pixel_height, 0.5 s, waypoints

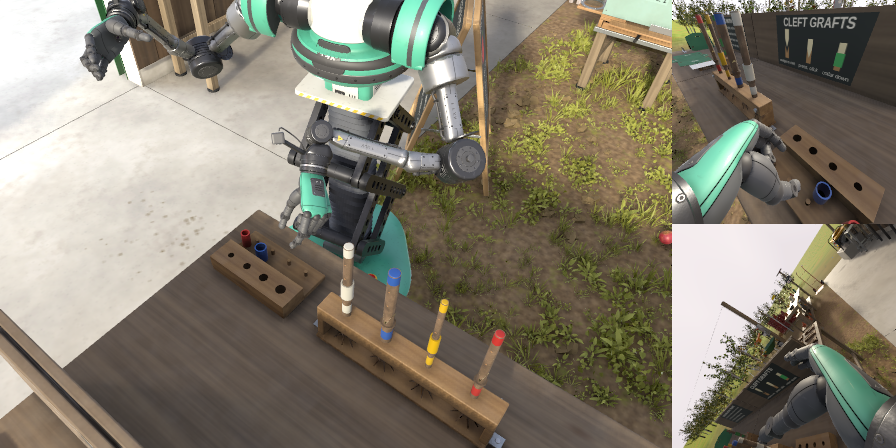R -426 528 973, 66 -4 -75, -74 10 -66, 96, tips 15 -12 123, 21 106 124, 4 106 125, -13 107 122, -28 104 102. L -98 841 766, -50 83 -24, -43 0 90, 30, tips 15 -16 125, 15 -77 125, 7 -44 74, -10 -41 65, -21 -39 59. Base. Camera 953, 0 73 69, 100 0 0

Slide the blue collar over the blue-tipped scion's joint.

R119049424 L268236079500507500499t501499500i500500500m500500500r500500500l500500500 B500500500
